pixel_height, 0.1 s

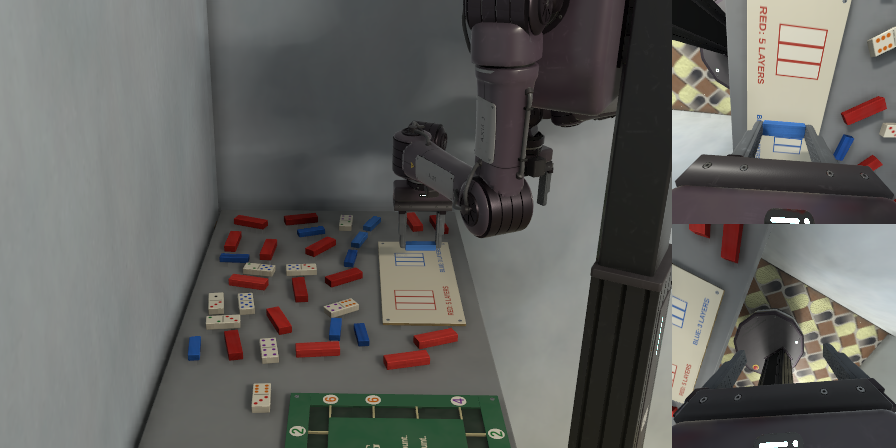R 385 708 1665, 0 100 0, 85 0 52, 110. L 168 734 1547, 0 100 0, -100 0 0, 59. Base. Camera 813, 0 41 91, 100 0 0

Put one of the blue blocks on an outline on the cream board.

R520204106500500500500 L420240079500500500490 B529472489
